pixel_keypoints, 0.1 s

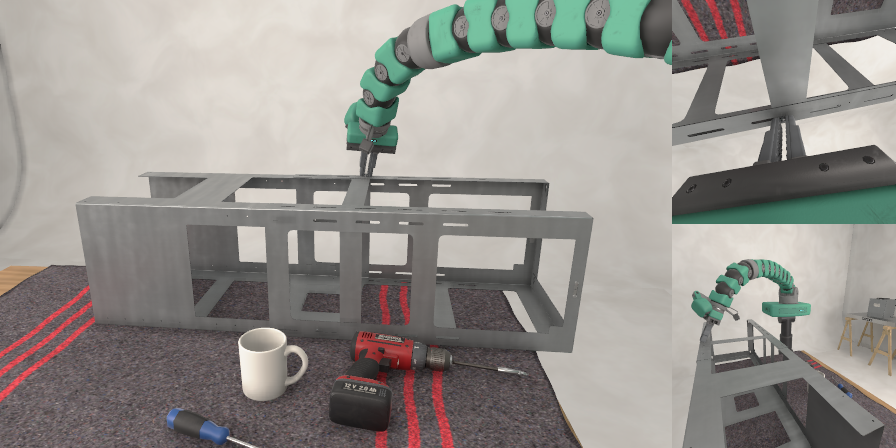R 73 -129 1201, -9 69 72, -100 -8 -5, 7. Camera 1257, 0 -95 -30

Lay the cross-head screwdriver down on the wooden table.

R541357504534419502525419499
